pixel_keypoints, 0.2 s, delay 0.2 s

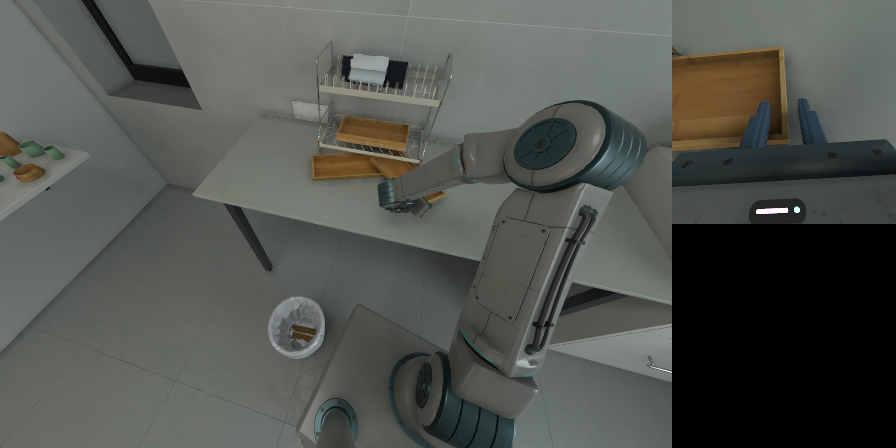R 299 -75 760, 68 2 73, 49 73 -47, 30. Base. Head 29 55. Camera 1413, 0 -58 -82

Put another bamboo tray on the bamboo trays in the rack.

R570463512 E499500
